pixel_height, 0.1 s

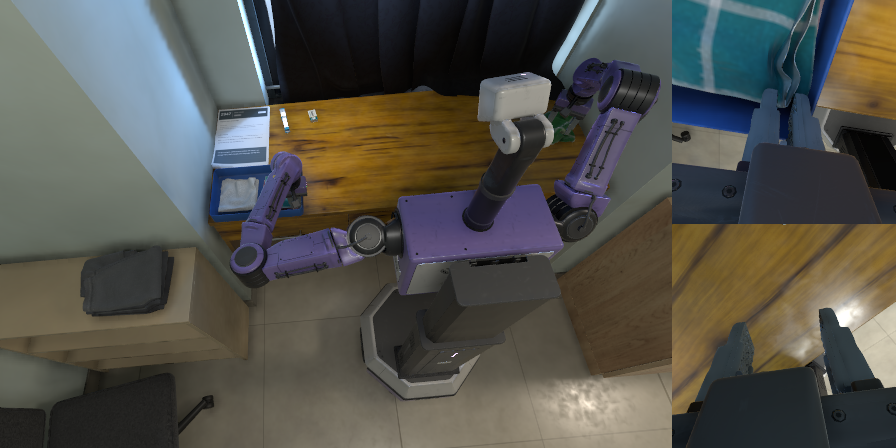R 701 1018 897, 0 100 -1, 86 0 -50, 56. L -188 1129 686, 0 100 -1, 100 0 8, 12. Base. Camera 1179, -4 88 47, 100 4 0

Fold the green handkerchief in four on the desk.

R557125161 L294199070 B500500500
